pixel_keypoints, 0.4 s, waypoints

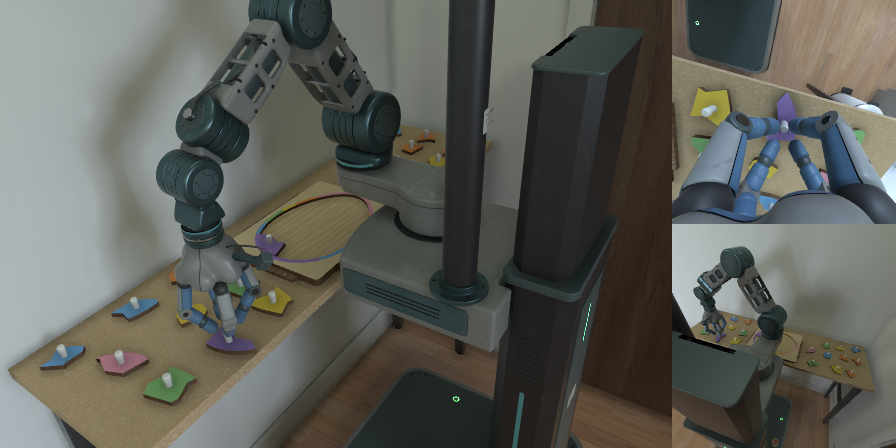R -183 156 916, 8 85 53, -91 28 -31, 24, tips 0 -21 157, 22 0 157, 0 22 157, -21 0 157. Base. Camera 1454, -8 -85 -52

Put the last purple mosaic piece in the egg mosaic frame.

R375567514403646514375660512t500500500i501500500m500500500r499500500 B500500500
